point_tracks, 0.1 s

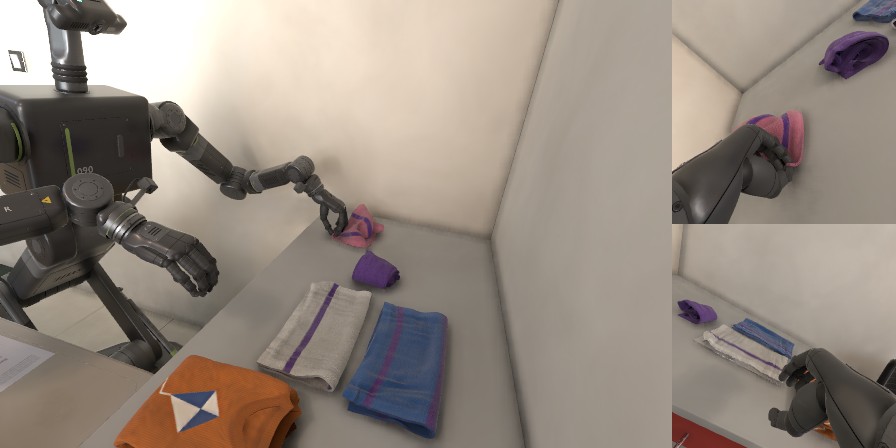R -250 105 662, 29 84 46, 92 -11 -39, 40, tips 15 19 124, 21 74 125, 4 74 125, -13 75 122, -28 76 110. L -10 25 1171, -1 92 39, -99 -6 11, 0, tips 17 -44 122, 21 -60 125, 3 -58 124, -13 -55 122, -28 -56 109. Base. Camera 1304, 9 -91 -40
0: (163.9, 225.5, 0.606)
1: (185.1, 281.4, 0.673)
2: (210.5, 279.8, 0.650)
3: (0.015, 0.019, 0.124)
4: (0.021, 0.074, 0.125)
5: (0.004, 0.074, 0.125)
6: (-0.013, 0.075, 0.122)
7: (-0.028, 0.076, 0.110)
10: (332.1, 195.1, 1.124)
11: (328.7, 230.4, 1.172)
12: (334.9, 230.8, 1.170)
13: (0.017, -0.044, 0.122)
14: (0.021, -0.060, 0.125)
15: (0.003, -0.058, 0.124)
16: (-0.013, -0.055, 0.122)
17: (-0.028, -0.056, 0.109)
base: (0.000, 0.000, 0.000)

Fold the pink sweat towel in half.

0: (164.1, 225.5, 0.607)
1: (185.3, 281.4, 0.673)
2: (210.7, 279.8, 0.650)
3: (0.015, 0.020, 0.124)
10: (332.4, 194.4, 1.124)
11: (328.6, 229.7, 1.172)
12: (334.8, 230.2, 1.170)
13: (0.018, -0.058, 0.116)
14: (0.020, -0.048, 0.121)
15: (0.004, -0.054, 0.123)
